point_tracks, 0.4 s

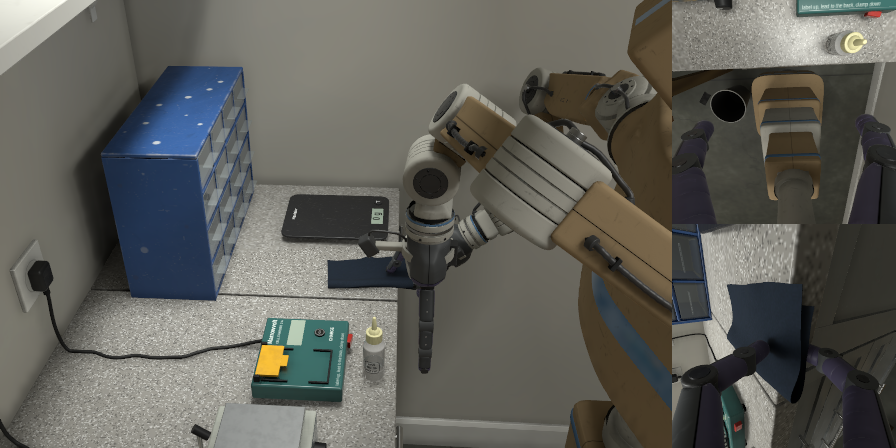R 122 97 1389, -81 50 31, 59 67 45, 24, tips 0 -22 146, 0 19 146. L 118 134 976, 2 84 54, 8 -54 84, 126, tips 0 75 146, 0 -74 147. Camera 836, -2 -84 -54
0: (452.3, 242.8, 1.352)
1: (392.3, 266.5, 1.379)
2: (405.0, 281.2, 1.399)
3: (0.000, -0.022, 0.146)
4: (0.000, 0.019, 0.146)
10: (426.9, 249.4, 0.911)
11: (421.5, 289.3, 1.037)
12: (423.6, 360.6, 0.915)
13: (0.000, 0.075, 0.146)
14: (0.000, -0.074, 0.147)

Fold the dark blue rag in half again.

0: (453.6, 240.9, 1.349)
1: (394.1, 265.6, 1.378)
2: (405.3, 278.5, 1.395)
3: (0.000, -0.017, 0.146)
4: (0.000, 0.016, 0.147)
10: (427.0, 249.4, 0.911)
11: (421.5, 289.2, 1.037)
12: (423.6, 360.6, 0.915)
